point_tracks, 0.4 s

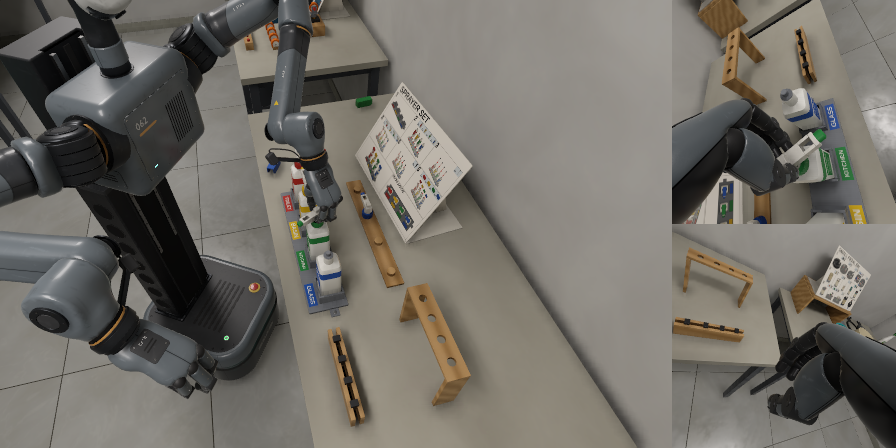R -227 231 637, 0 65 76, 94 25 -22, 28, tips 16 24 123, 26 69 124, 6 69 124, -13 40 66. L -47 -29 1017, -15 47 87, -59 -75 30, 13, tips 17 -31 124, 25 -61 125, 6 -60 125, -13 -40 59. Base. Camera 1720, 0 -65 -76
0: (164.8, 337.8, 0.546)
1: (176.2, 366.0, 0.642)
2: (202.8, 376.2, 0.632)
3: (0.016, 0.024, 0.123)
4: (0.026, 0.069, 0.124)
5: (0.006, 0.069, 0.124)
6: (-0.013, 0.040, 0.066)
10: (322.0, 184.9, 0.912)
11: (312.2, 206.5, 1.021)
12: (319.9, 216.3, 1.012)
13: (0.017, -0.031, 0.124)
14: (0.025, -0.061, 0.125)
15: (0.006, -0.060, 0.125)
16: (-0.013, -0.040, 0.059)
base: (0.000, 0.000, 0.000)

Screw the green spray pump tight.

0: (164.9, 338.0, 0.546)
1: (176.2, 366.1, 0.642)
2: (202.8, 376.3, 0.632)
3: (0.016, 0.025, 0.123)
4: (0.025, 0.069, 0.124)
10: (311.1, 186.8, 0.909)
11: (315.5, 207.9, 1.021)
12: (314.4, 215.0, 1.013)
13: (0.021, -0.061, 0.111)
14: (0.024, -0.045, 0.119)
15: (0.006, -0.046, 0.118)
16: (-0.013, -0.041, 0.057)
